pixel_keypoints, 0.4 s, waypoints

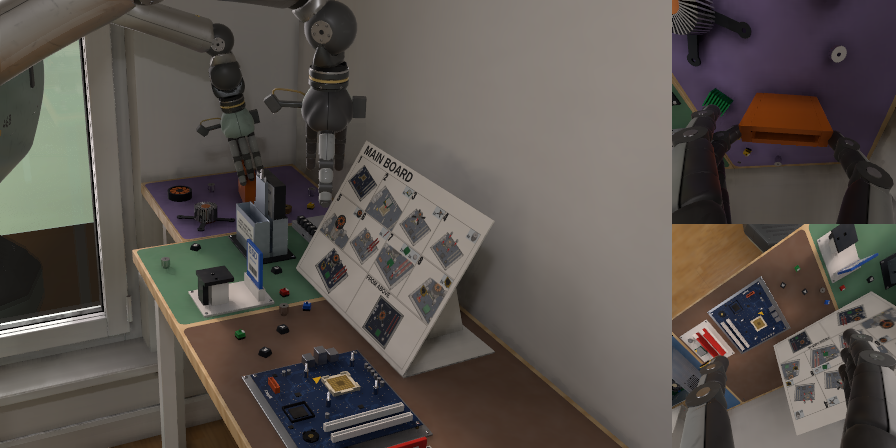R -17 -73 1320, -4 91 42, -2 -42 91, 126, tips 0 -75 145, 23 74 147, 0 74 147, -23 74 147. L -215 -140 2040, 17 88 45, -25 -40 88, 96, tips 0 59 145, 23 -78 145, 0 -54 147, -23 -84 143. Base. Camera 818, 4 -91 -42

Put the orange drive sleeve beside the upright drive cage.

R491319500i500500500m500500500r500500500 L400279428407345429416365433t500481501i500500500m500528499r500496497 B500500500
